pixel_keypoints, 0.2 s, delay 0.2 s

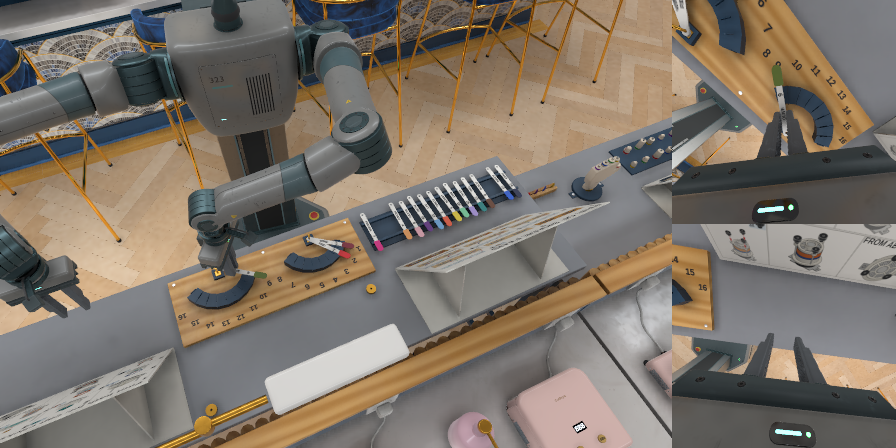R -589 187 1006, -1 54 84, -92 34 -22, 38. L -261 110 1118, -1 53 85, -19 83 -52, 10. Base. Camera 1067, 1 -53 -85

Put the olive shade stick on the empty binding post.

R210589500 L382529500391569503393559498 B500500500
